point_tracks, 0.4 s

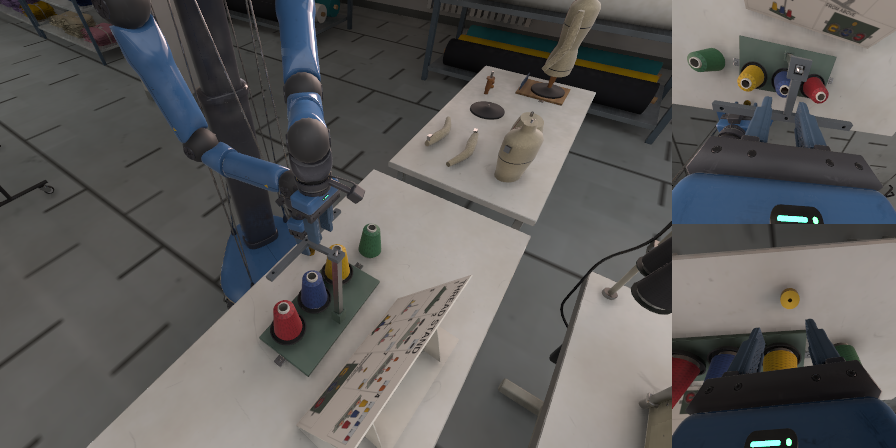R -75 59 1046, 17 73 66, 49 -64 59, 58. L -34 15 746, 6 71 71, -59 60 -55, 34. Base. Camera 884, -1 -68 -74
0: (301.3, 212.6, 0.966)
1: (303.4, 251.3, 1.023)
2: (317.1, 233.7, 1.069)
10: (313.7, 186.8, 0.662)
11: (311.5, 237.7, 0.731)
12: (326.8, 222.6, 0.761)
base: (0.000, 0.000, 0.000)

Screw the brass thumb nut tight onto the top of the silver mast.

0: (305.6, 215.6, 0.989)
1: (302.0, 251.1, 1.054)
2: (314.9, 233.8, 1.101)
10: (328.7, 167.5, 0.703)
11: (335.4, 219.8, 0.764)
12: (346.2, 204.6, 0.796)
